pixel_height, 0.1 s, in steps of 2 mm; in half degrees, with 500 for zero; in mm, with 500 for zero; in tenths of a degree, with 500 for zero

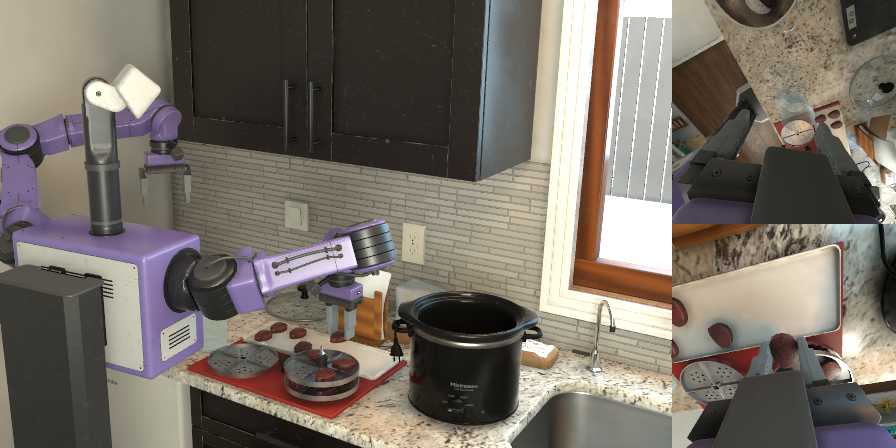R 18 769 1785, 1 100 1, 81 0 -58, 38. L -427 504 1995, 0 100 0, 92 0 39, 94. Base. Camera 1780, 0 27 96, 100 -1 0

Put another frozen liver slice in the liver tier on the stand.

R322326522499507501496 L165199638
